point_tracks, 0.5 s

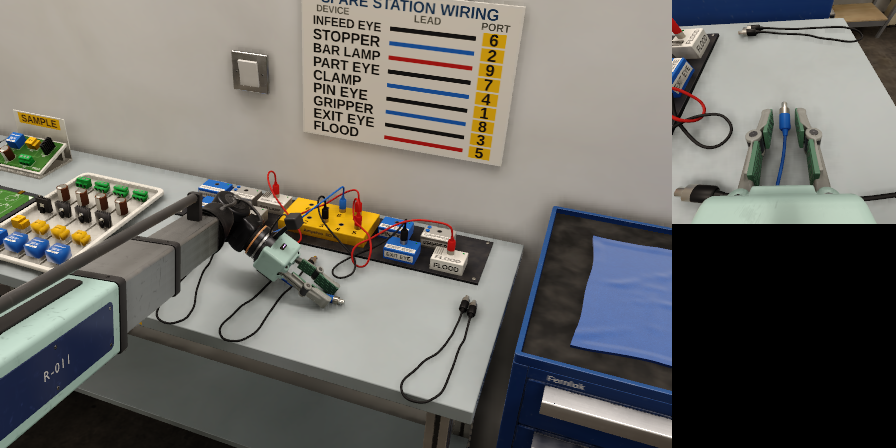R -18 123 1215, 80 60 -1, -37 48 -80, 28. Base. Camera 753, 1 -86 -52
0: (271.7, 251.3, 1.217)
1: (329.9, 284.1, 1.234)
2: (319.5, 299.1, 1.196)
base: (0.000, 0.000, 0.000)

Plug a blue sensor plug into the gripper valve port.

0: (271.7, 251.5, 1.217)
1: (326.9, 288.5, 1.223)
2: (322.5, 294.8, 1.207)
